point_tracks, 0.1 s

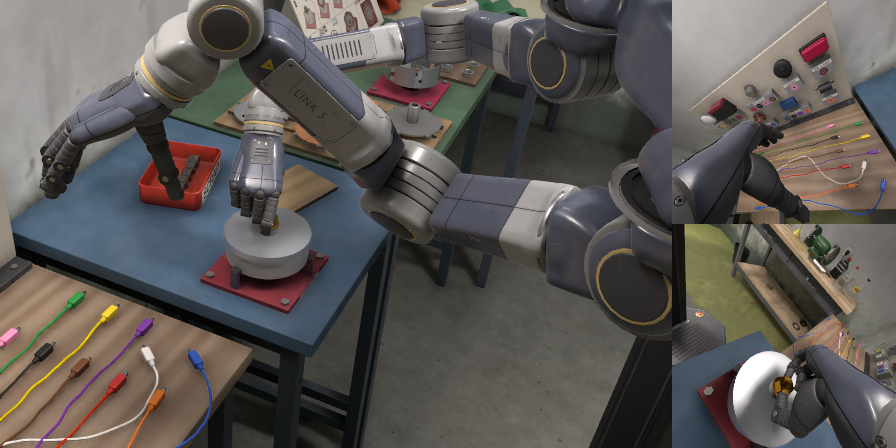R -106 1 1205, -9 80 59, -1 59 -81, 9, tips 18 31 106, 18 65 108, 6 44 66, -10 41 58, -21 40 53. L -226 -43 823, -9 81 58, 99 12 -1, 96, tips 15 12 123, 21 -106 124, 4 -106 125, -13 -107 122, -28 -104 102. Base. Camera 803, 9 -81 -58
0: (269.0, 156.3, 1.135)
1: (266.2, 217.9, 1.217)
2: (264.6, 228.9, 1.194)
3: (0.018, 0.031, 0.106)
4: (0.018, 0.065, 0.108)
5: (0.006, 0.044, 0.066)
6: (-0.010, 0.041, 0.058)
7: (-0.021, 0.040, 0.053)
10: (109.5, 76.7, 0.753)
11: (173.0, 189.0, 0.822)
12: (63.0, 175.5, 0.824)
13: (0.015, 0.012, 0.123)
14: (0.021, -0.106, 0.124)
15: (0.004, -0.106, 0.125)
16: (-0.013, -0.107, 0.122)
17: (-0.028, -0.104, 0.102)
base: (0.000, 0.000, 0.000)

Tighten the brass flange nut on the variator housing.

0: (270.3, 157.1, 1.136)
1: (269.5, 221.0, 1.214)
2: (263.0, 227.5, 1.199)
3: (0.020, 0.053, 0.094)
4: (0.022, 0.042, 0.093)
5: (0.006, 0.044, 0.063)
6: (-0.010, 0.041, 0.057)
7: (-0.021, 0.041, 0.052)
10: (109.3, 76.7, 0.753)
11: (172.8, 189.0, 0.822)
12: (62.7, 175.4, 0.823)
